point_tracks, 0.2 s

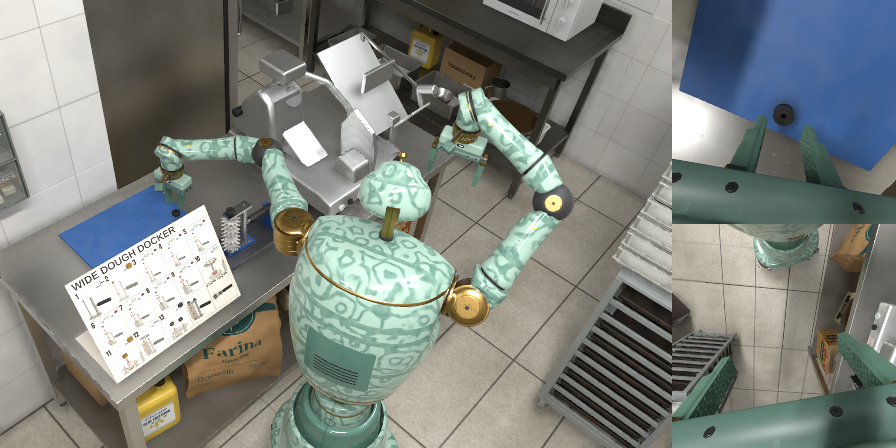R 304 -133 1650, -11 70 71, -91 -36 21, 110. L -512 -69 2023, -11 70 70, -87 -41 28, 37. Base. Camera 1498, 11 -70 -71
0: (463.6, 135.2, 1.565)
1: (475.8, 180.6, 1.636)
2: (428.4, 163.5, 1.664)
10: (171.7, 172.8, 1.939)
11: (167.4, 197.8, 2.031)
12: (181.6, 205.0, 2.015)
base: (0.000, 0.000, 0.000)

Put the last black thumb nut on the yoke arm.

0: (463.6, 135.3, 1.565)
1: (475.8, 180.6, 1.636)
2: (428.5, 163.5, 1.664)
10: (171.8, 174.8, 1.944)
11: (167.5, 199.6, 2.036)
12: (181.7, 206.8, 2.020)
